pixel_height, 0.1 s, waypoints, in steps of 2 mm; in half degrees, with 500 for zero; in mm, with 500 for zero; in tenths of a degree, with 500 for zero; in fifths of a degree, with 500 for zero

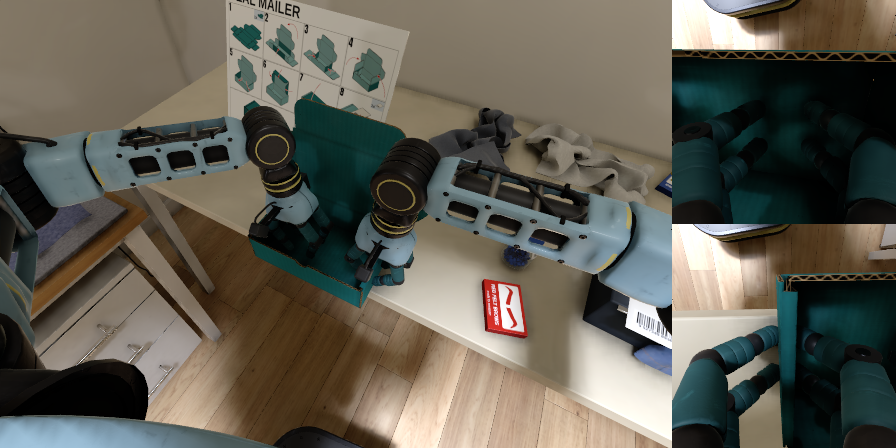R 67 486 284, -6 100 3, -88 -7 48, 3, tips 19 -9 128, 19 10 129, -19 10 129, -19 -9 128. L -58 502 353, 17 98 -9, -86 19 48, 30, tips 19 24 131, 19 -23 131, -19 -23 131, -19 23 131. Base. Head 20 52. Camera 1304, 0 79 62, 100 0 0

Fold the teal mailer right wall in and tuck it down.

R375268409500500500498t500518490i500469479m500469479r500530479 L303244394499500499514t500513502i500500500m500499500r500509503 B500500500 E499500
